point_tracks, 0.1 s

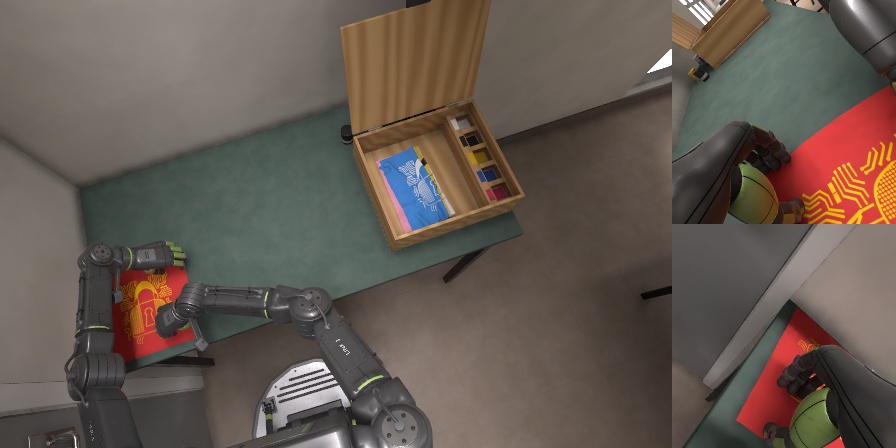R -420 284 1163, 3 30 95, -94 34 -8, 42, tips 15 18 124, 21 75 126, 4 75 125, -13 76 122, -27 78 109. L -473 128 1219, 3 32 95, -95 31 -8, 41, tips 15 -19 124, 21 -75 125, 4 -75 125, -12 -76 121, -27 -78 109. Base. Camera 1194, -3 -32 -95
0: (164.0, 323.2, 1.048)
1: (192.9, 322.5, 1.165)
2: (170.9, 330.7, 1.160)
3: (0.015, 0.018, 0.124)
4: (0.021, 0.075, 0.126)
5: (0.004, 0.075, 0.125)
6: (-0.013, 0.076, 0.122)
7: (-0.027, 0.078, 0.109)
10: (152.0, 257.3, 1.105)
11: (159.9, 271.0, 1.216)
12: (180.6, 264.2, 1.221)
13: (0.015, -0.019, 0.124)
14: (0.021, -0.075, 0.125)
15: (0.004, -0.075, 0.125)
16: (-0.012, -0.076, 0.121)
17: (-0.027, -0.078, 0.109)
base: (0.000, 0.000, 0.000)

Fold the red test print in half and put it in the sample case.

0: (164.5, 323.3, 1.051)
1: (193.4, 322.6, 1.168)
2: (171.3, 330.8, 1.163)
4: (0.021, 0.075, 0.125)
5: (0.004, 0.076, 0.125)
10: (152.5, 257.6, 1.108)
11: (160.0, 271.4, 1.219)
12: (181.1, 264.5, 1.224)
13: (0.015, -0.018, 0.124)
15: (0.004, -0.076, 0.125)
